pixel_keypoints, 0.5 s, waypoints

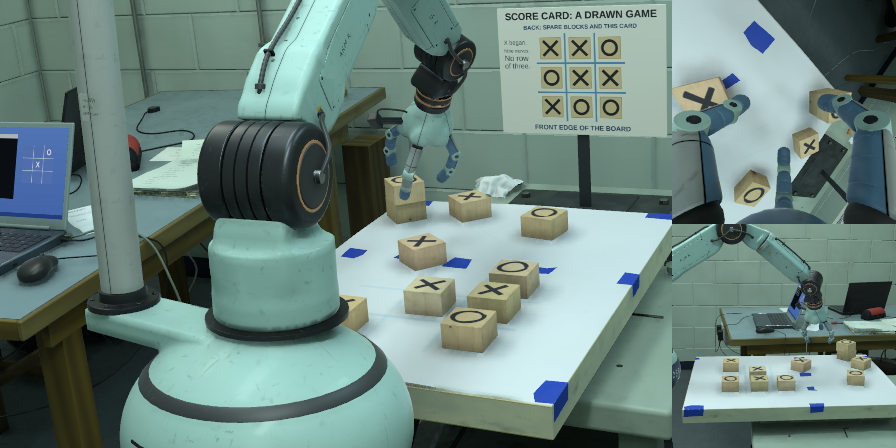R 132 -84 1919, -15 75 64, 31 -58 75, 86, tips 0 -51 147, 44 25 147, -45 26 147. Base. Camera 657, -10 -95 -31

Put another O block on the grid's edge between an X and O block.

R564330577543422591581375572t500501500i500500500m500500500 B500500500
